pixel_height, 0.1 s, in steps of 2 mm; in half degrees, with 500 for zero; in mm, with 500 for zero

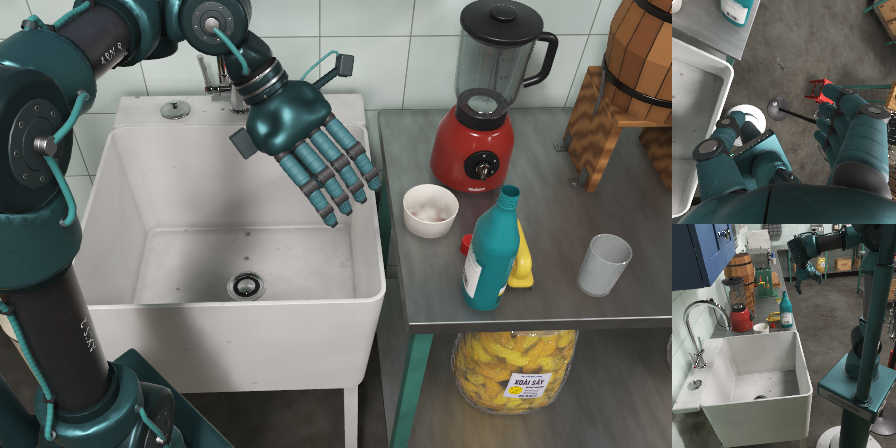R 6 566 587, 52 82 -23, 38 -47 -80, 91, tips 0 -59 145, 35 50 146, 12 50 146, -12 50 147, -35 50 147. Camera 1754, 1 73 68, 100 -2 0

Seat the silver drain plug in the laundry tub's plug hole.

R302174584498481511483t500508500i500488500m500488500r500488500l500488500
